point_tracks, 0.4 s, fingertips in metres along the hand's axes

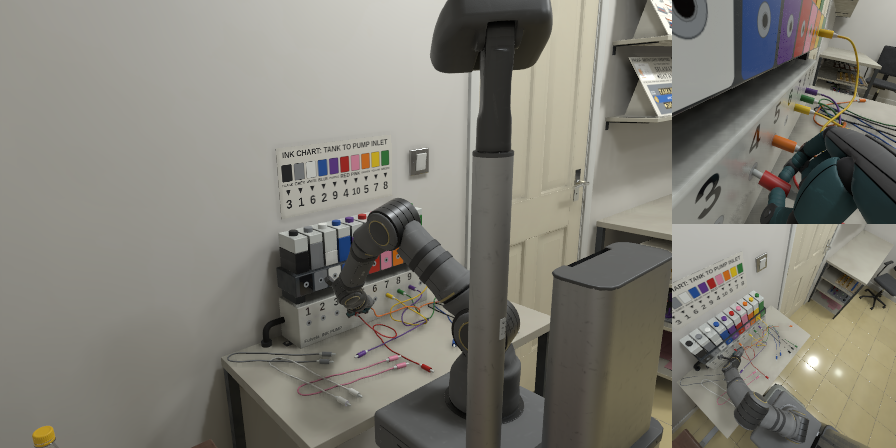R 58 264 1440, -28 67 68, 83 -18 52, 2, tips 15 28 91, 15 47 92, 5 37 53. Base. Camera 696, -5 -96 -26
0: (368.2, 289.7, 1.358)
1: (351.8, 314.7, 1.434)
2: (357.9, 312.7, 1.446)
3 thumb: (0.015, 0.028, 0.091)
4 index: (0.015, 0.047, 0.092)
5 middle: (0.005, 0.037, 0.053)
base: (0.000, 0.000, 0.000)

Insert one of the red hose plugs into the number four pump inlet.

0: (368.2, 287.9, 1.357)
1: (352.0, 313.0, 1.434)
2: (357.6, 311.1, 1.444)
3 thumb: (0.016, 0.038, 0.086)
4 index: (0.017, 0.037, 0.085)
